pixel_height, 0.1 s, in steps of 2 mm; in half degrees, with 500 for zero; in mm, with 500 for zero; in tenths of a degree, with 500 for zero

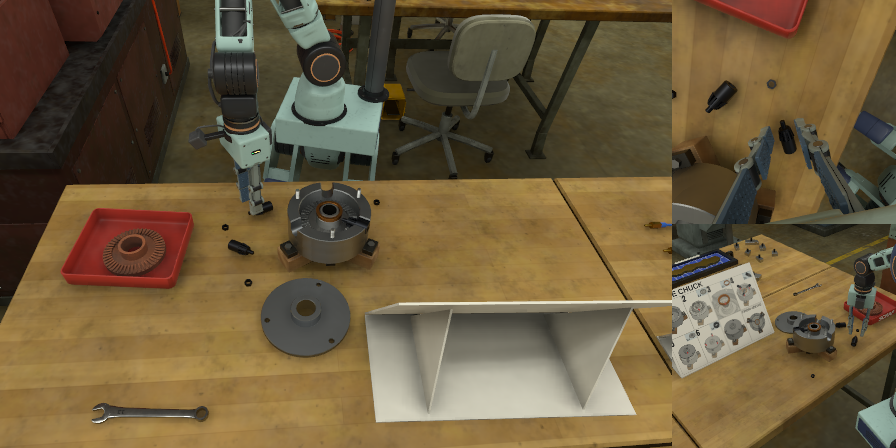R -141 659 685, 0 100 0, -57 0 82, 33. Base. Camera 1583, 4 73 69, 100 -6 0

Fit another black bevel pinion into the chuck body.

R250199459500500500500
